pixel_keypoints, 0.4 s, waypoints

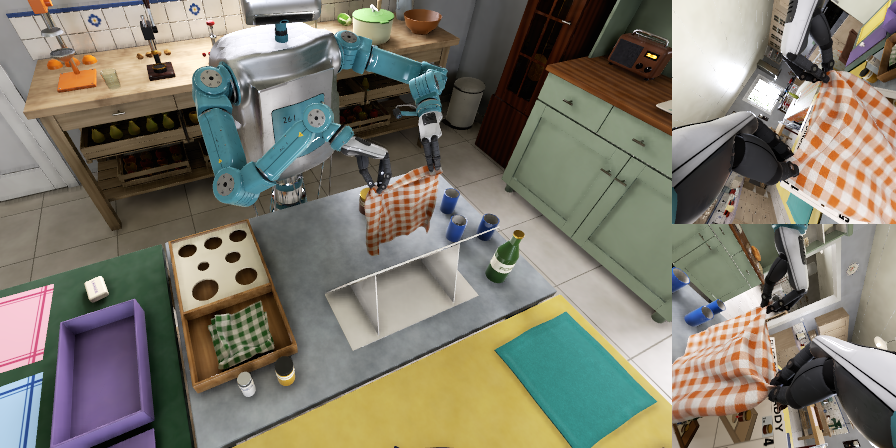R 106 -92 900, 23 91 33, 95 -14 -26, 0, tips 15 35 126, 22 48 125, 4 48 125. L 258 -154 958, 23 91 33, 14 -37 92, 0, tips 16 -36 125, 21 -51 126, 5 -48 126. Base. Camera 928, 2 -69 -73

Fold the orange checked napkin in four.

R531373499536445499544443499t502519494i498491496m501496498 L588344499594411499595413499t501483494i499509496m500505497 B443421460
